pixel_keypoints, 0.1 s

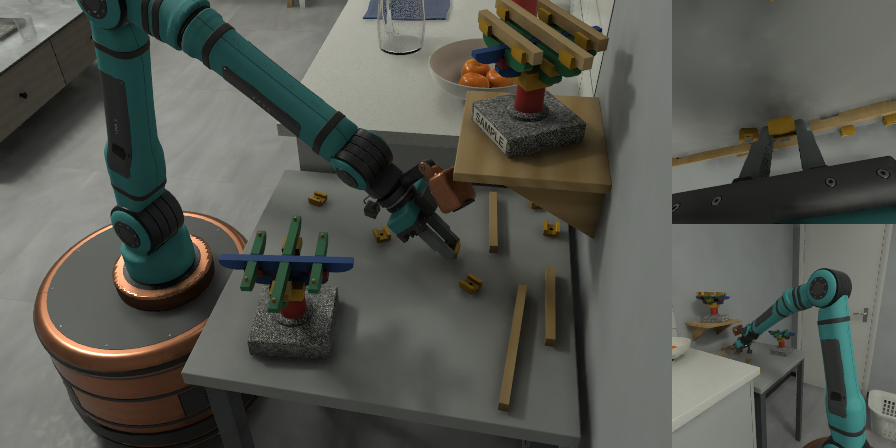R 203 39 1144, 71 67 23, 35 -62 71, 27. Base. Camera 805, -7 -77 -64

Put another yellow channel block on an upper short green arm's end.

R561461500605534508608522491
